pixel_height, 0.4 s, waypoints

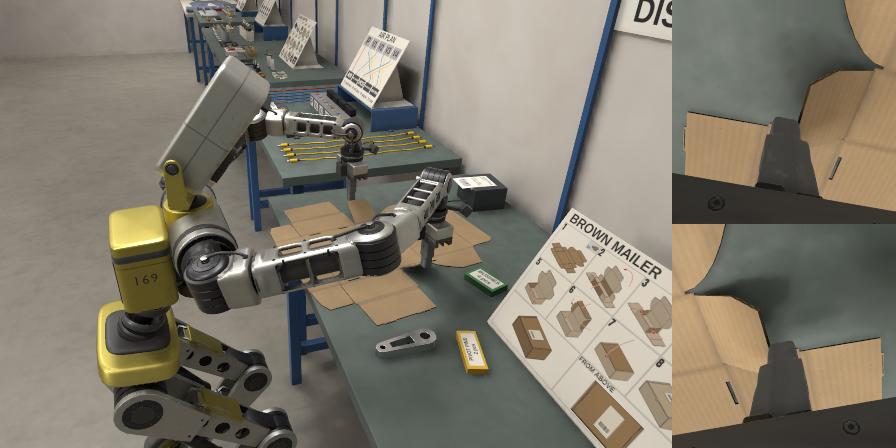R 226 665 1017, 0 100 -1, 43 -1 -90, 0. L 54 665 1375, 0 100 0, 43 0 -90, 0. Base. Camera 724, 1 48 87, 100 -1 0

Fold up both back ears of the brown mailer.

R429279020501500500500 L347204020499500500501 B500500500
